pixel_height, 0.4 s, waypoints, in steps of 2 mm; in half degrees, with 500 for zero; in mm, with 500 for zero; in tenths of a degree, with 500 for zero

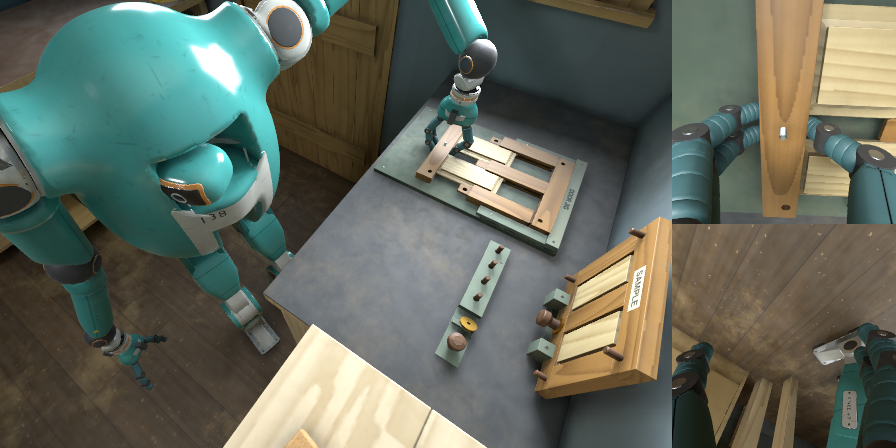R -607 1104 200, 20 97 -13, -13 16 98, 126, tips 0 -75 146, 12 74 147, -12 74 147. L 279 583 631, -1 100 1, 82 1 -57, 33, tips 0 25 145, 12 -26 146, -12 -25 146. Base. Camera 1461, -1 83 55, 100 1 0

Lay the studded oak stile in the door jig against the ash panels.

R153360179 L450149439500500500485t500473489i500522493m500524491
